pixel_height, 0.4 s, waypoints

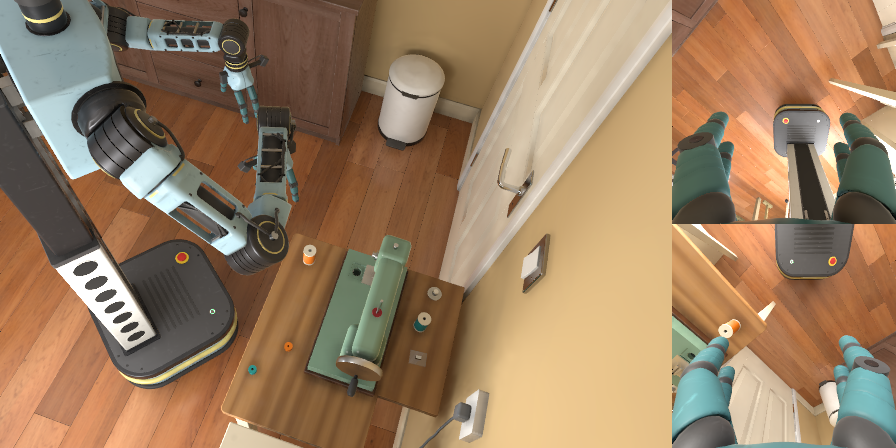R -60 1096 753, 0 100 0, -55 0 84, 112, tips 19 -66 131, 19 66 131, -19 66 131, -19 -66 131. L -175 1132 1045, 0 100 0, 55 0 -84, 112, tips 19 66 131, 19 -66 131, -19 -66 131, -19 66 131. Base. Camera 1308, 7 86 50, 100 -8 0

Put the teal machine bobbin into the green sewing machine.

R274180213500500500500 L239100176500500500500 B524521500
